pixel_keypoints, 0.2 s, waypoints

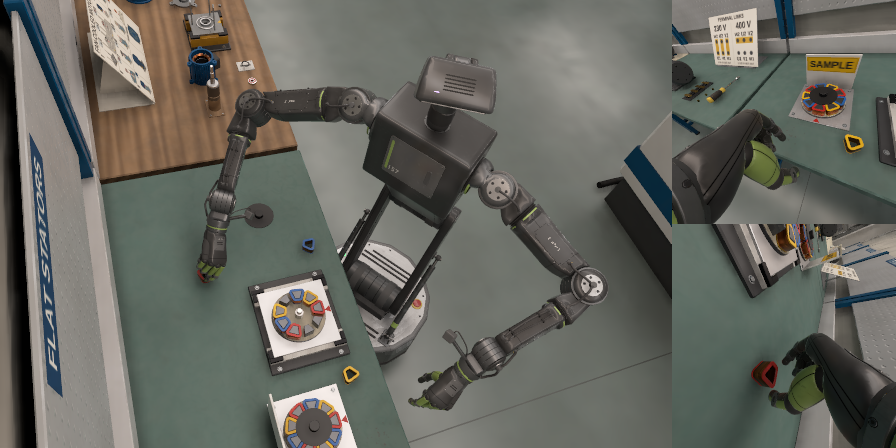R -388 135 1650, -60 57 56, 37 82 -44, 28, tips 15 17 124, 15 77 125, 6 43 74, -10 41 66, -21 39 59. L 210 429 1438, -48 28 83, 49 -70 52, 29, tips 15 -16 125, 15 -77 125, 6 -43 74, -10 -40 66, -21 -39 60. Base. Camera 1551, 12 -53 -84

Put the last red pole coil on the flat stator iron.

R388534500367557500371578500t500500500i500500500m500500500r500500500l501500500 L610744500583736499577756501t500500500i500500500m500500500r500500500l500500500 B500500500
